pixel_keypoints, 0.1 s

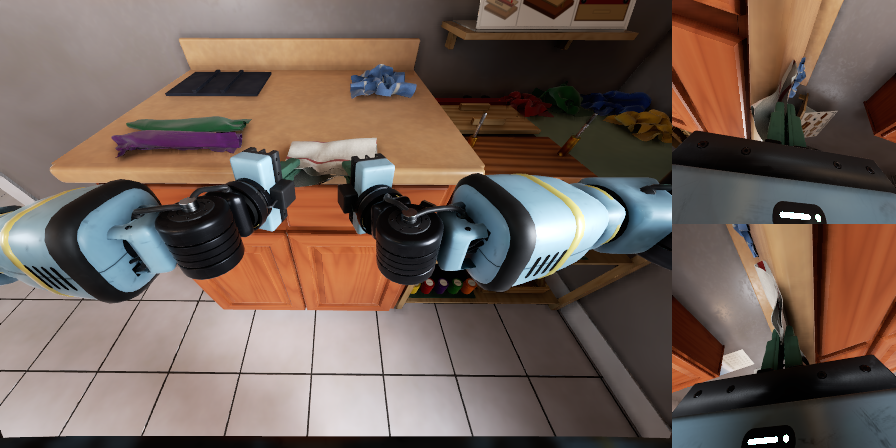R 24 -101 414, -27 -59 76, 0 79 62, 4. L -78 -104 406, 32 -57 76, 1 -80 -60, 2. Base. Head 0 49. Camera 1156, 0 -66 -75

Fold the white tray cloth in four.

R538468499512406495512428504 L416461500454397486457429513 B500500500 E501500
